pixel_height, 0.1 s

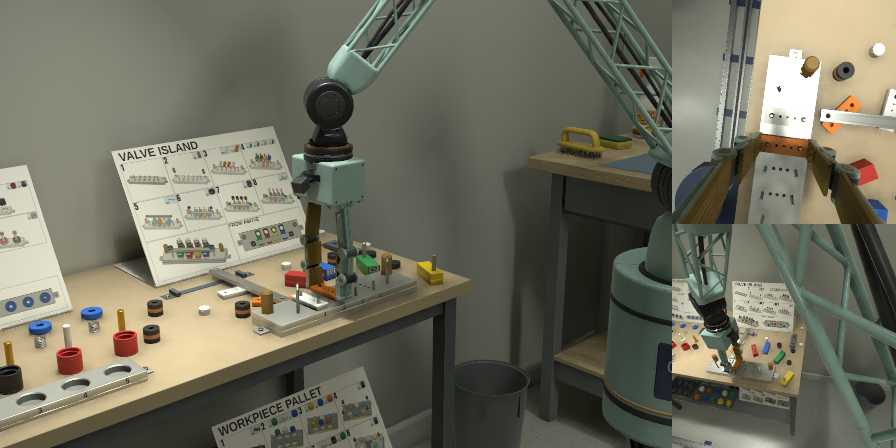R -24 564 1524, -2 100 -1, -65 -1 76, 75. Base. Camera 621, -1 28 96, 100 2 0

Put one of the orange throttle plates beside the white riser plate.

R328283052500500499491
